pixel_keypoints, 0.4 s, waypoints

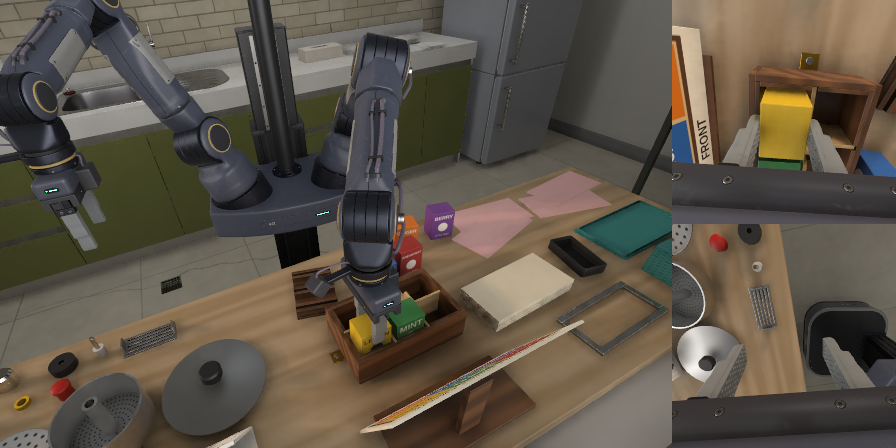R -424 8 634, 7 81 58, -34 -53 78, 76. L 59 172 621, 7 81 59, -42 -51 75, 44. Base. Camera 599, -7 -81 -58

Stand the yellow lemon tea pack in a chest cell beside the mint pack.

R222413501253528504263486498 L532577508526636501542669513 B500500500
